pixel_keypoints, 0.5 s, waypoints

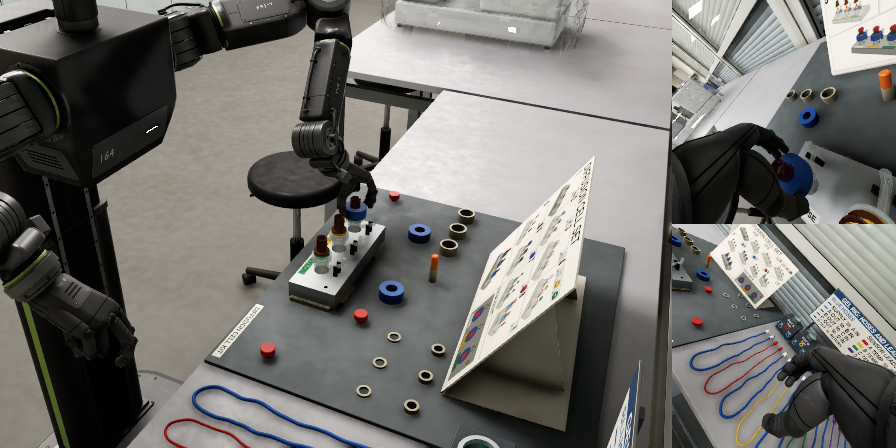R -289 156 811, -2 84 54, 99 10 -12, 42, tips 13 12 105, 20 66 105, 5 67 105, -8 33 55, -18 33 50. L 41 -35 1362, -2 84 54, -78 33 -54, 55, tips 13 -5 104, 20 -73 105, 5 -73 105, -9 -34 55, -18 -32 50. Base. Camera 1602, 3 -84 -54

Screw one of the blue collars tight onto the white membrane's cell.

R248572499240685500291695499t500501500i500500500m500500500r500500499l500500500 L521397499508481502530467496t500492500i500508500m500507500r500500500l501500499 B500500500
